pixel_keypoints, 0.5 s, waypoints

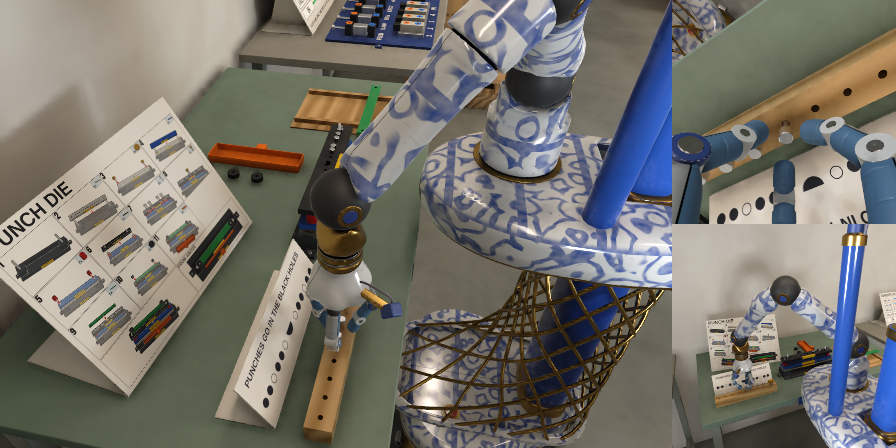R 4 158 779, -1 75 66, -95 20 -24, 30, tips 0 -22 147, 20 11 147, -21 12 147. Base. Camera 1530, 0 -75 -66

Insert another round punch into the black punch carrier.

R503582510511657506492664512t500512500i491495500m508496500 B500500500
